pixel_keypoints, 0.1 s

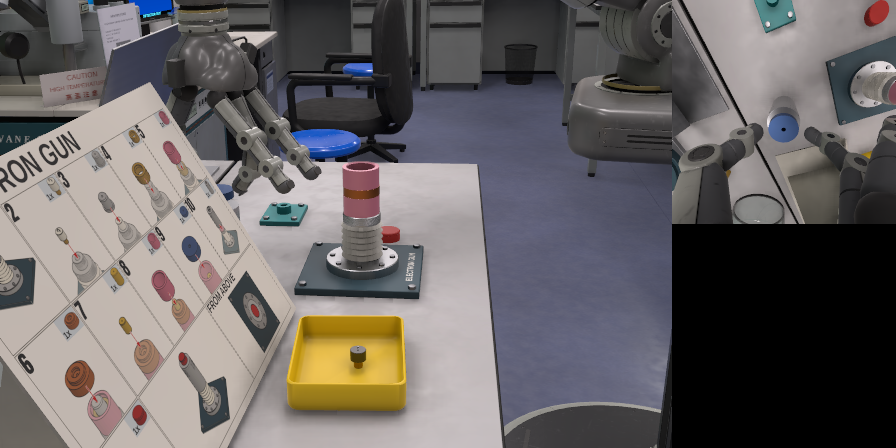R -153 -64 1060, 3 94 34, 86 15 -48, 55, tips 0 -40 176, 30 124 157, 0 38 178, -30 125 157. Camera 427, -2 -94 -34

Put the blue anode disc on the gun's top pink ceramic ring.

R373296504355431504405443503t500500500i500500500m500499500r500500500
